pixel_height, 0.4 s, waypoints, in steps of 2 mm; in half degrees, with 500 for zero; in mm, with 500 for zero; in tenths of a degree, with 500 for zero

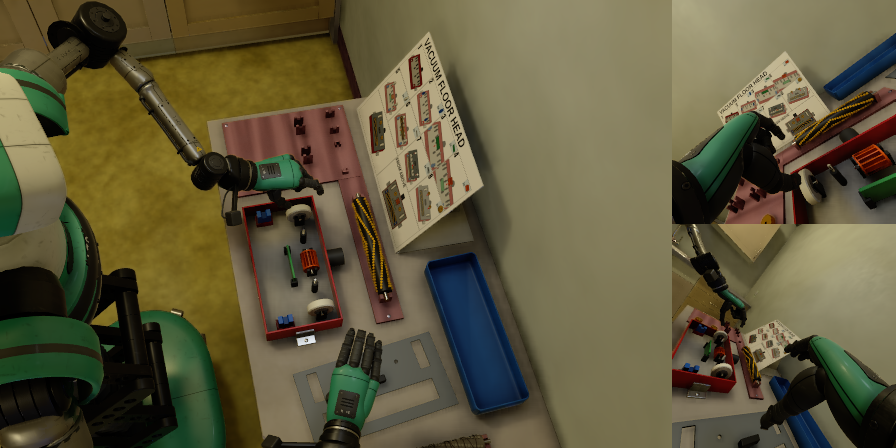R 86 1221 374, 15 77 62, 16 -64 75, 96, tips 15 -12 123, 21 106 124, 4 106 125, -13 107 122, -28 104 102. L 1 1291 751, 42 90 9, -88 43 -21, 39, tips 15 -10 125, 15 -83 125, 6 -43 74, -10 -40 66, -22 -39 59. Base. Camera 2171, 5 88 47, 100 -5 0

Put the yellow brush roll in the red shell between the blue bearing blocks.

R347365475t500500500i500500500r500500500l500500500 L336208450499500483501t500500500i500500500m500500500r500500500l500500500 B500500500
